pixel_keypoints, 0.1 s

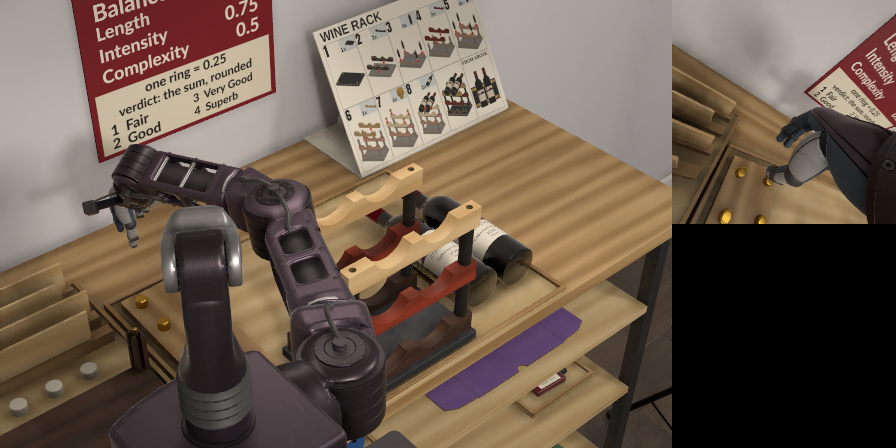R -329 14 1677, 0 79 61, -41 -56 72, 33, tips 12 16 104, 20 62 105, 6 62 105, -9 34 56, -18 33 50. Base. Camera 1209, -1 -79 -61

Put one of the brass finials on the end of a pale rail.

R284434508299540506290509508t500499500i500500500r500500500l501500499 B500500500
